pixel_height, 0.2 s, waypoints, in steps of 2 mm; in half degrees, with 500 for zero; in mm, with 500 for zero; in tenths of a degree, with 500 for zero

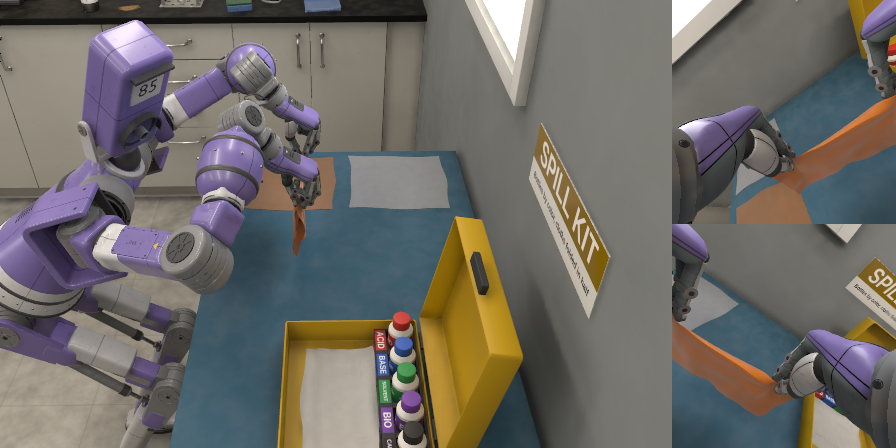R -76 818 1114, 0 100 1, 100 0 1, 0, tips 14 40 125, 25 49 125, 8 53 126, -10 43 55. L -77 817 1294, 0 100 0, -100 0 -1, 0, tips 15 -37 125, 23 -48 125, 5 -48 126, -10 -43 56. Base. Camera 1838, 0 62 78, 100 0 0

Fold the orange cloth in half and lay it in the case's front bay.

R300200510500500500500t504526489i496489495m498488493r500499501 L302153511500500500501t502475490i497511495m500512493r500500500 B498489500
